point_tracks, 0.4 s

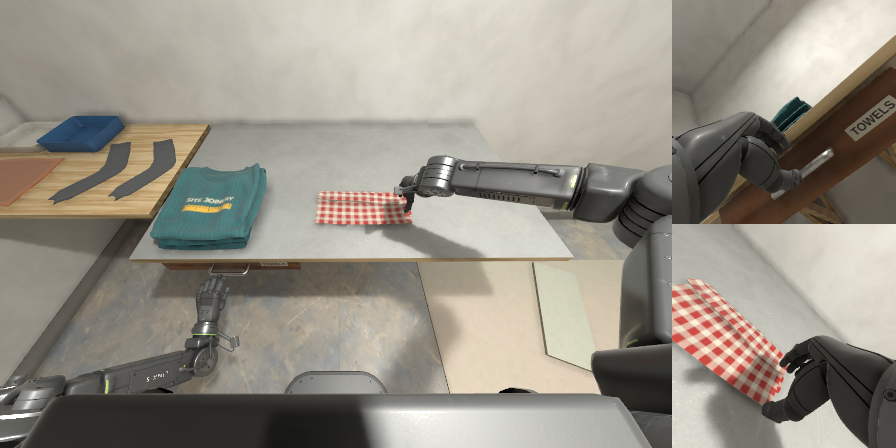R 202 -66 660, 0 61 79, -1 -79 61, 50, tips 13 8 104, 18 71 106, 3 71 105, -11 71 102, -23 73 92. L -336 183 682, 0 -44 90, 0 90 44, 30, tips 12 -18 104, 17 -60 105, 3 -61 105, -10 -61 102, -23 -63 92. Base. Head 0 52. Camera 1402, 0 -62 -79
0: (415.0, 167.9, 0.566)
1: (405.9, 209.7, 0.639)
2: (401.2, 192.4, 0.682)
3: (0.013, 0.008, 0.104)
4: (0.018, 0.071, 0.106)
5: (0.003, 0.071, 0.105)
6: (-0.011, 0.071, 0.102)
7: (-0.023, 0.073, 0.092)
10: (203.9, 314.6, 0.574)
11: (226.4, 289.3, 0.693)
12: (222.8, 276.4, 0.671)
13: (0.012, -0.018, 0.104)
14: (0.017, -0.060, 0.105)
15: (0.003, -0.061, 0.105)
16: (-0.010, -0.061, 0.102)
17: (-0.023, -0.063, 0.092)
base: (0.000, 0.000, 0.000)
head: (0.000, 0.906)

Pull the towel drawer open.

0: (414.9, 167.8, 0.566)
1: (405.8, 209.6, 0.639)
2: (401.2, 192.3, 0.682)
7: (-0.023, 0.072, 0.092)
10: (212.3, 298.9, 0.617)
11: (232.3, 279.5, 0.738)
12: (229.6, 266.6, 0.719)
13: (0.013, -0.018, 0.105)
